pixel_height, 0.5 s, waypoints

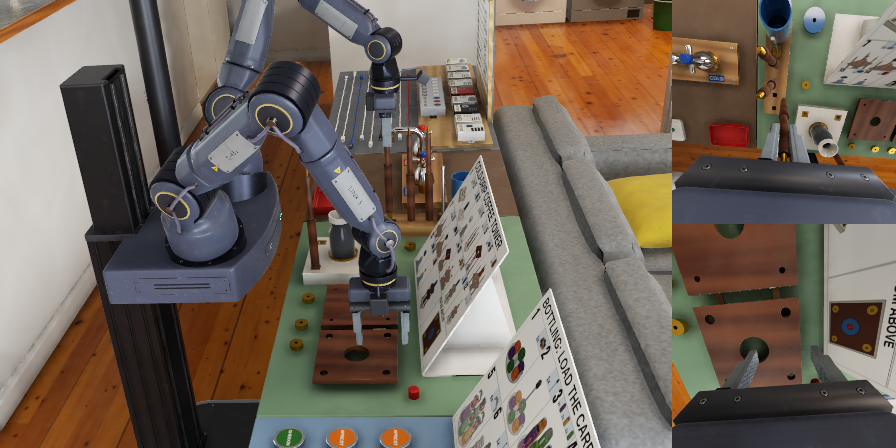R 25 872 1201, 0 100 0, 100 0 -8, 75. L 72 673 1701, 0 100 0, -8 0 -100, 12. Base. Camera 933, -3 46 89, 100 7 0

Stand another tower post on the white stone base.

R381336060500500500500 L369163263500502500488 B500500500
